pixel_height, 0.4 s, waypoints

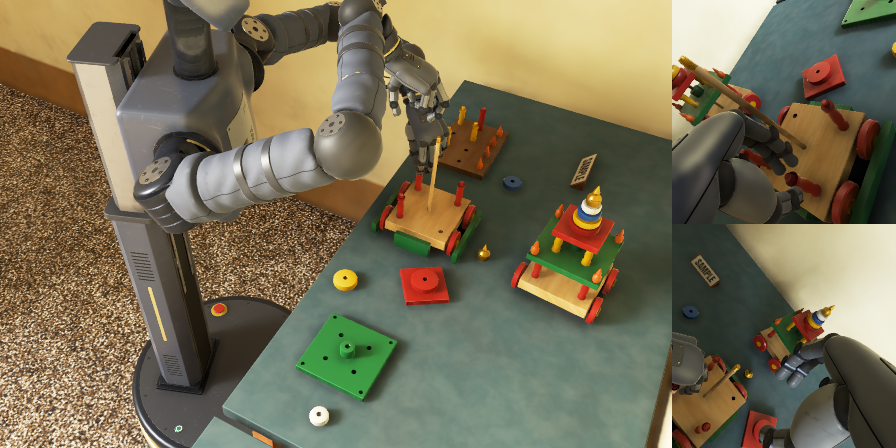R 147 761 1041, 0 100 0, 99 0 -15, 48, tips 15 16 124, 23 78 125, 6 79 125, -10 40 66, -21 39 59. L 184 976 1141, 3 100 -5, -38 6 92, 18, tips 15 -30 124, 24 -63 126, 6 -63 125, -10 -40 66, -22 -39 60. Base. Camera 1101, 0 71 70, 100 0 0

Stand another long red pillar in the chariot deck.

R413110340500500500501t500500500i500500500m500499500r500501500l501500500 L418163125500500500489t500495500i500506500m500505500r500500500l500500500 B500500500
